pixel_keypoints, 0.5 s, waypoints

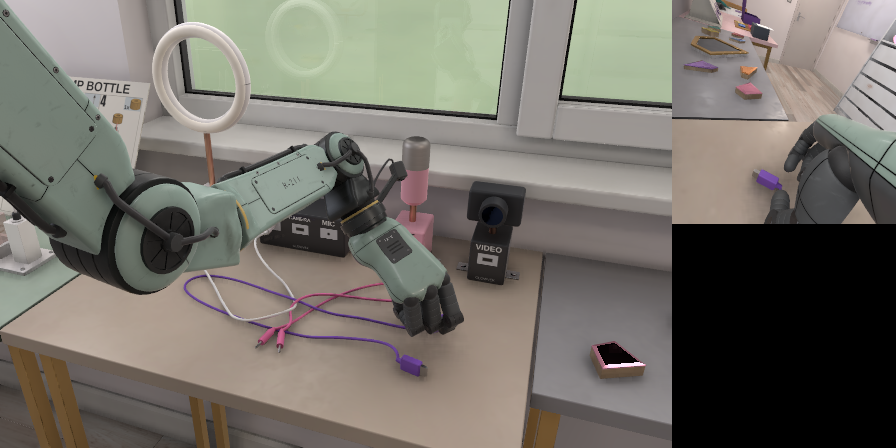R 129 138 827, 23 80 56, 55 37 -75, 16, tips 23 31 128, 23 79 130, 8 52 88, -14 49 78. Base. Camera 514, -1 -90 -44

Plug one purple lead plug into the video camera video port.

R574521501574606510601635488t495484512i496518512m500500501r500500501 B500500500
